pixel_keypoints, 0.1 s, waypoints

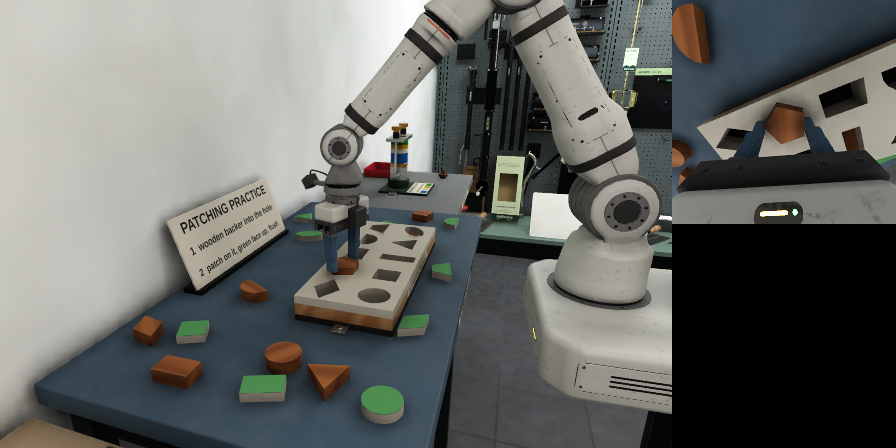R 13 70 903, 1 95 32, 62 -25 74, 56. Base. Camera 420, -1 -95 -32

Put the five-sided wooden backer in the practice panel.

R504466501494563504516547499 B500500500
